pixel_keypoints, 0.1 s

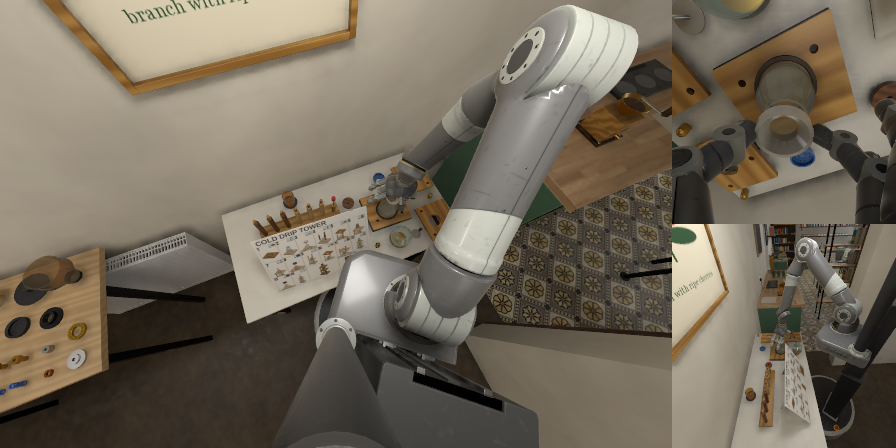R 240 -113 947, 2 23 97, -99 -14 6, 50, tips 0 -38 175, 30 95 176, 0 36 178, -30 95 176. Base. Head 17 69. Camera 995, 0 -36 -93

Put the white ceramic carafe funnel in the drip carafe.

R563443505562460504549458503t500512497i500500500m500481495r500500500 B500500500 E499500
